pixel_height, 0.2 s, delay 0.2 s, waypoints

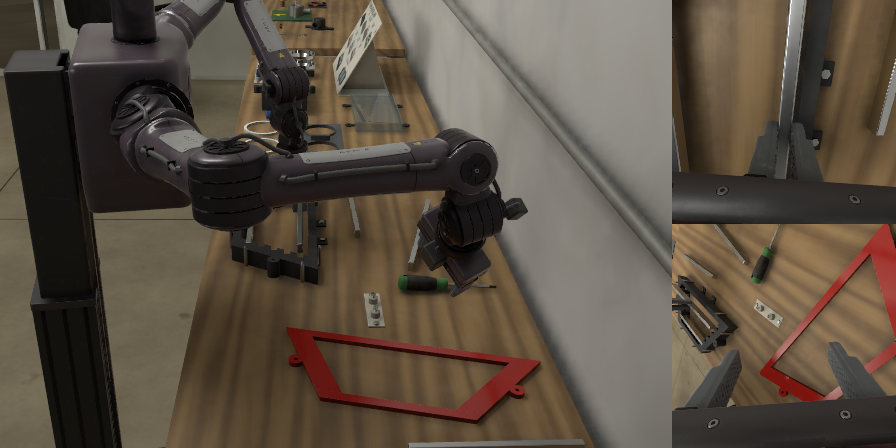R 174 592 1046, -4 73 68, 52 59 -61, 80. L -65 772 1626, 11 99 3, 99 -11 4, 11. Base. Camera 845, 1 45 89, 100 -2 0

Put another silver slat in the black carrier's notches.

R440264253500500500500 L299206070500500501489 B500500500
